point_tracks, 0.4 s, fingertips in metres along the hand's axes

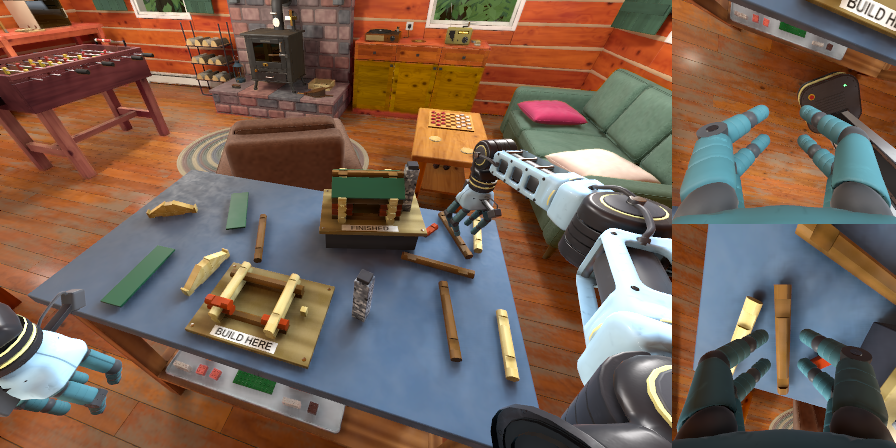R 356 8 752, 0 74 67, -99 9 -10, 32, tips 19 -24 131, 19 24 131, -19 24 131, -19 -24 131. L -352 238 380, 0 74 67, 100 -1 1, 31, tips 18 24 131, 19 -23 131, -19 -24 131, -19 24 131. Base. Head -23 42. Camera 571, 0 -74 -67
0: (477.3, 190.3, 0.672)
1: (470.7, 224.9, 0.755)
2: (453.3, 226.5, 0.750)
3 thumb: (0.019, -0.024, 0.131)
4 index: (0.019, 0.024, 0.131)
5 middle: (-0.019, 0.024, 0.131)
6 ring: (-0.019, -0.024, 0.131)
10: (19.1, 356.6, 0.299)
11: (104.3, 390.7, 0.381)
12: (67.7, 391.4, 0.380)
13 thumb: (0.018, 0.024, 0.131)
14 index: (0.019, -0.023, 0.131)
15 middle: (-0.019, -0.024, 0.131)
16 ring: (-0.019, 0.024, 0.131)
base: (0.000, 0.000, 0.000)
head: (-0.401, 0.732)

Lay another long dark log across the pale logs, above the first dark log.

0: (474.2, 199.4, 0.689)
1: (468.1, 232.4, 0.772)
2: (451.1, 233.9, 0.767)
5 middle: (-0.019, 0.023, 0.131)
10: (18.9, 356.6, 0.299)
11: (104.3, 390.7, 0.381)
12: (67.5, 391.4, 0.380)
14 index: (0.019, -0.024, 0.131)
16 ring: (-0.019, 0.025, 0.131)
